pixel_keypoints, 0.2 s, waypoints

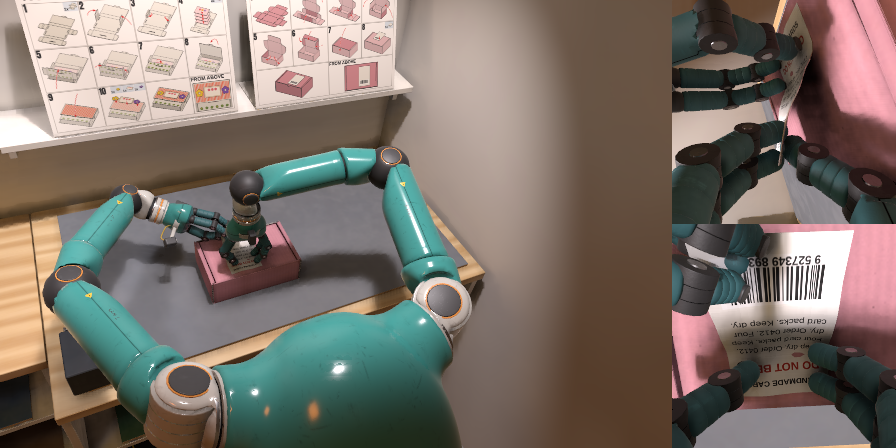R -215 80 1215, -15 65 74, 89 -24 39, 34, tips 0 -26 145, 12 25 147, -12 25 146. L -267 24 1235, 88 33 33, -46 47 75, 0, tips 0 6 145, 12 -6 146, -12 -7 146. Base. Camera 1024, 13 -71 -69

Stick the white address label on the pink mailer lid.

R410504507397558505422548507t500500500i500500500m500500500 L343485501388519504392512506t500483490i500513494m500511495 B500500500
